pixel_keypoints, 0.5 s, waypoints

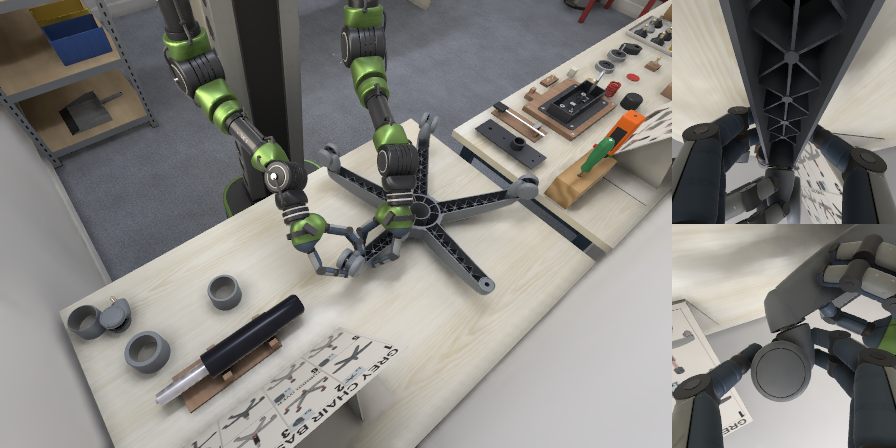R 31 84 845, 81 58 12, 55 -80 24, 43, tips 0 -29 144, 12 31 146, -12 32 146. L 80 76 914, -48 78 40, 69 62 -38, 29, tips 0 24 145, 12 -23 147, -12 -22 146. Base. Camera 855, 4 -56 -83

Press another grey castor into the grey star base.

R464502494499568493516529495t500497500i500504500m500503500 L560484495541554493525531496t500504500i500497500m500497500 B500500500
